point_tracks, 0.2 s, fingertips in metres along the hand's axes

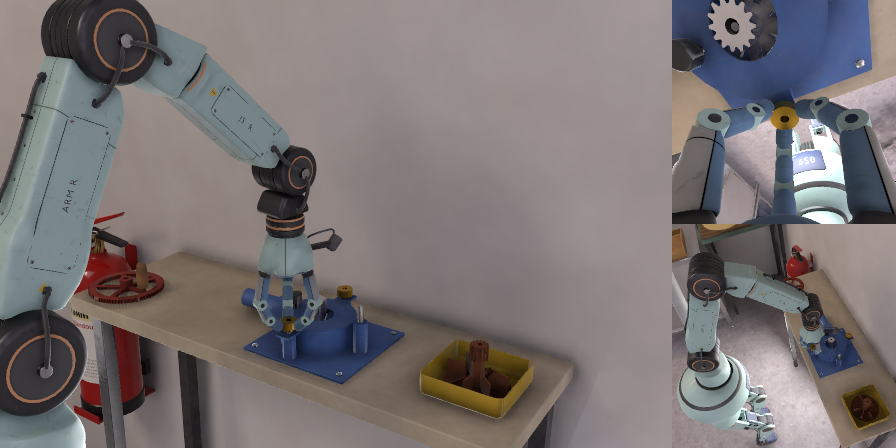R -78 154 1198, 0 95 32, 5 32 -95, 22, tips 0 -19 146, 17 10 146, -15 9 146. Base. Camera 606, 0 -95 -32
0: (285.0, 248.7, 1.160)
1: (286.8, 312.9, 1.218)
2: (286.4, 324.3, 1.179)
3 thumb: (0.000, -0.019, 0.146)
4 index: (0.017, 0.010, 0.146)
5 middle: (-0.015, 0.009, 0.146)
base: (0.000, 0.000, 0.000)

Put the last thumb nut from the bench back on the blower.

0: (285.5, 249.3, 1.160)
1: (290.0, 315.7, 1.211)
2: (284.1, 322.6, 1.186)
3 thumb: (0.001, -0.012, 0.144)
4 index: (0.009, 0.005, 0.142)
5 middle: (-0.008, 0.004, 0.142)
